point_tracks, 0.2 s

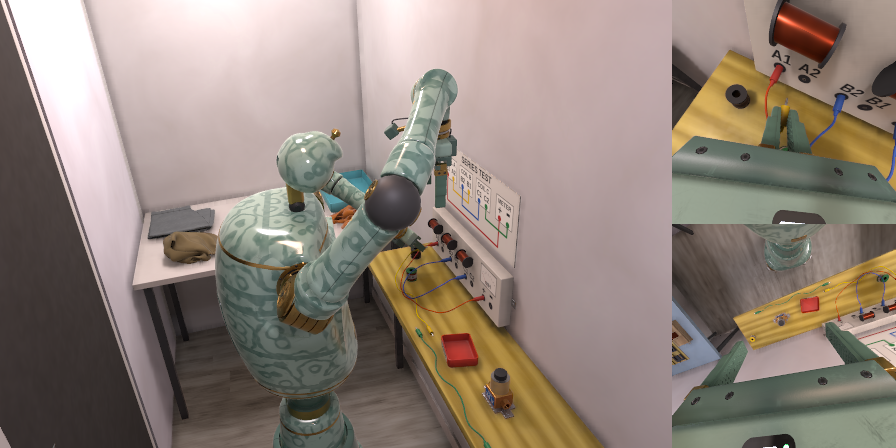R 207 -73 1153, 8 88 46, -8 -46 89, 110. L 295 80 1900, 65 47 60, 45 39 -80, 11. Base. Camera 1072, -8 -88 -46
0: (432.5, 134.9, 1.098)
1: (439.8, 201.7, 1.095)
2: (425.1, 177.3, 1.211)
10: (399.3, 229.7, 1.829)
11: (421.5, 247.5, 1.888)
12: (416.5, 243.8, 1.912)
base: (0.000, 0.000, 0.000)

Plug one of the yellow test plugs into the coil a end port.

0: (432.5, 134.9, 1.098)
1: (439.9, 201.7, 1.095)
2: (425.2, 177.3, 1.211)
10: (402.6, 230.1, 1.840)
11: (425.2, 248.7, 1.893)
12: (422.6, 246.0, 1.910)
